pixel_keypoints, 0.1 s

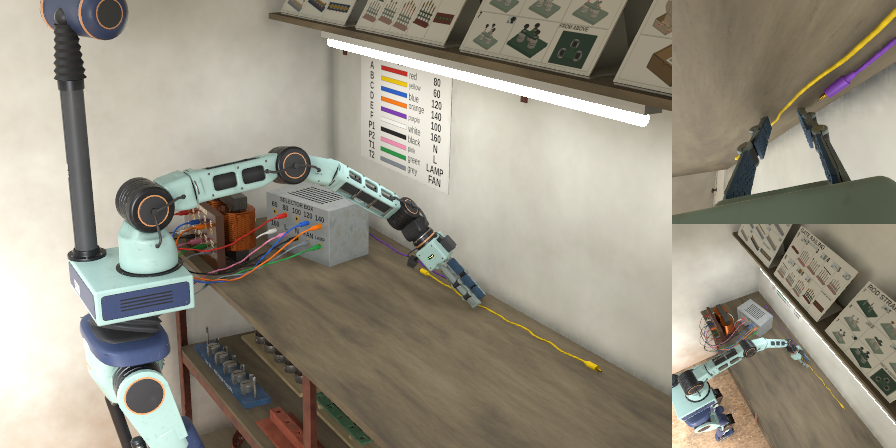R 357 184 2428, 66 75 -1, 33 -29 90, 49. Base. Camera 966, -1 -95 -31

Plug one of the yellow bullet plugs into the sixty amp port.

R606556501
